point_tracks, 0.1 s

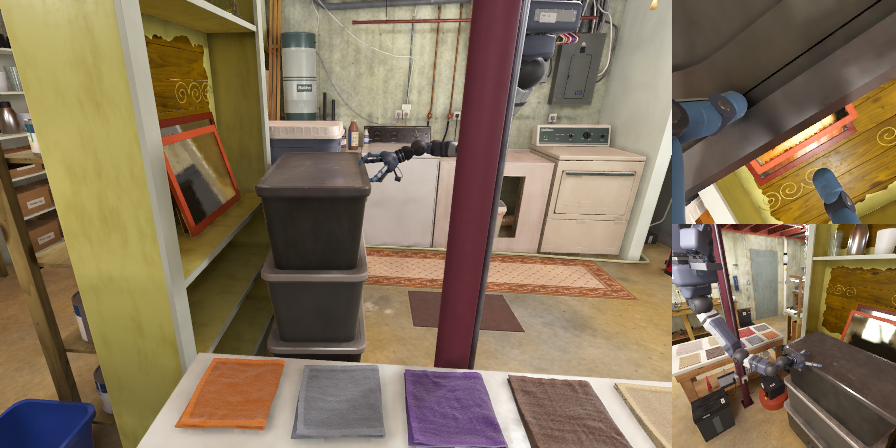R 131 -233 1652, -91 39 13, -40 -78 -48, 72, tips 0 -45 147, 115 0 129, 0 43 147, -113 0 130. Base. Camera 677, 0 -94 -35
0: (389.7, 159.3, 1.637)
1: (368.2, 179.2, 1.674)
2: (360.7, 161.5, 1.630)
3: (0.000, -0.045, 0.147)
4: (0.115, 0.000, 0.129)
5: (0.000, 0.043, 0.147)
6: (-0.113, 0.000, 0.130)
base: (0.000, 0.000, 0.000)

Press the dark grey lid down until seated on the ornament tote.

0: (389.7, 158.4, 1.636)
1: (367.7, 177.1, 1.670)
2: (361.3, 161.9, 1.632)
3: (0.000, -0.043, 0.146)
6: (-0.114, 0.000, 0.130)
